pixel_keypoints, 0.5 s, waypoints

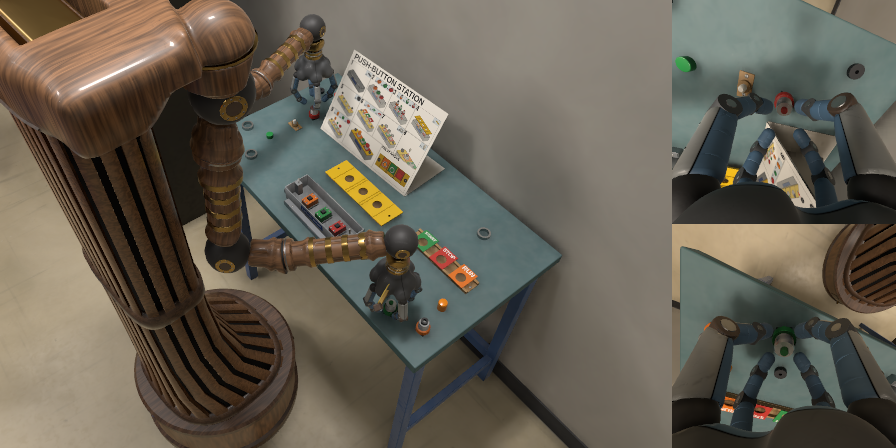R 151 218 1639, -1 62 78, -30 -75 59, 50, tips 0 -35 179, 34 0 179, 0 35 179, -34 0 179. L -76 -440 2103, -1 62 78, -19 -77 61, 49, tips 0 35 179, 35 0 179, 0 -34 179, -35 0 179. Base. Camera 1458, 1 -62 -78

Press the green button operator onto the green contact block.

R558581500557631502550604498t500506500i493500500m500494500r507500500 L477270500476302502479322498t500501500i500500500m500500500r500500500
